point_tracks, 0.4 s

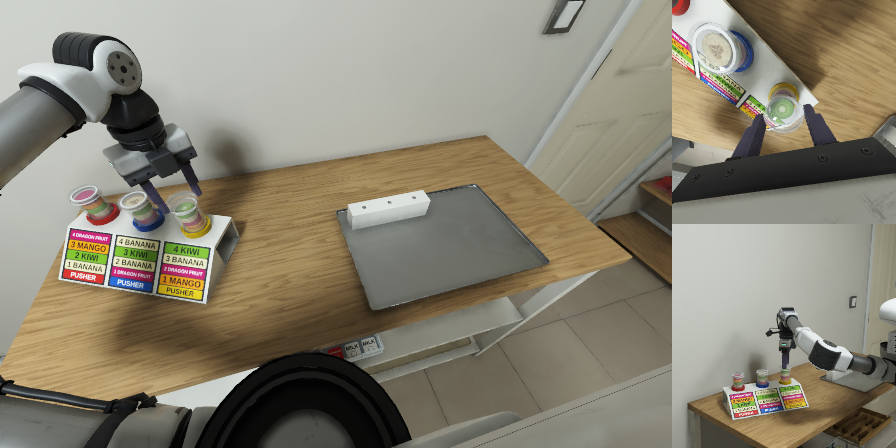R -294 -50 497, -1 65 76, 67 -56 49, 53. Base. Head -15 49. Camera 506, 0 -66 -75
0: (144.4, 139.2, 0.407)
1: (159.2, 206.6, 0.479)
2: (196.7, 186.7, 0.516)
base: (0.000, 0.000, 0.000)
head: (-0.265, 0.853)

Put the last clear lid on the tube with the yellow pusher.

0: (145.4, 141.0, 0.409)
1: (161.3, 207.1, 0.483)
2: (196.2, 188.4, 0.517)
